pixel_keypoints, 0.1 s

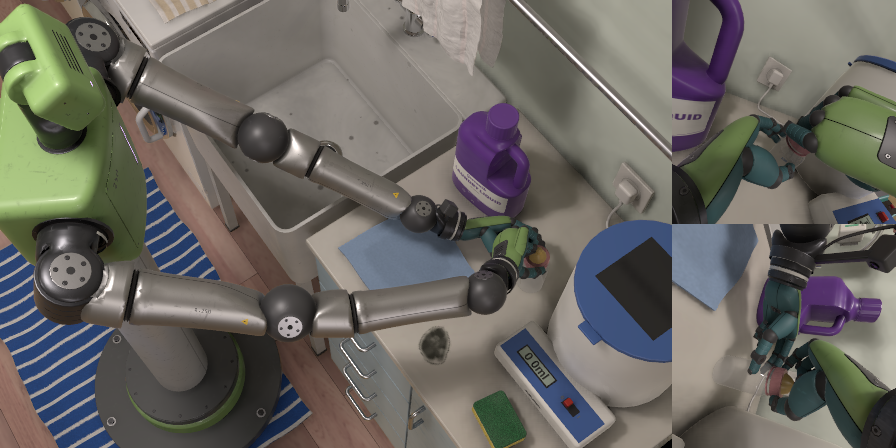R 373 61 1668, 78 15 61, -18 -87 45, 25, tips 15 19 124, 15 73 125, 6 45 62, -10 42 56, -22 42 51. L 359 75 1705, 59 80 -7, -79 56 -24, 43, tips 14 -32 124, 24 -91 125, 6 -89 125, -10 -43 56, -22 -41 51. Camera 2510, -5 -45 -89

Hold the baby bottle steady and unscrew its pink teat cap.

R654534500700561500693533499t500499500i500501500m500499501r501500500l500500500 L647482500676568501694547499t503477491i499513500m500511499r500501501l500500500
